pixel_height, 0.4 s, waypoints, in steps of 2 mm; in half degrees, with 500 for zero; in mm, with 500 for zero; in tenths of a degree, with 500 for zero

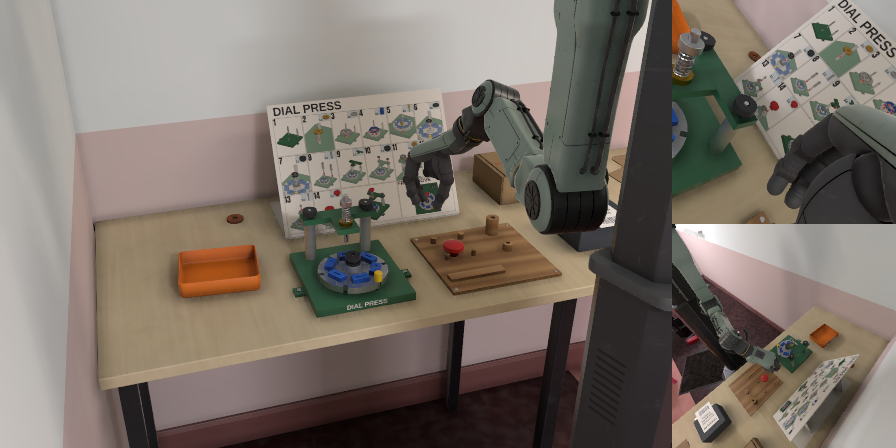R 181 671 1365, -1 100 1, -73 -1 69, 25, tips 19 34 149, 31 78 150, 8 78 150, -13 48 80. Base. Camera 1588, -1 47 88, 100 1 0

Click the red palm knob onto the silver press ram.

R455219435499500499501t500500500i500500500m500500500r500500500 B500500500
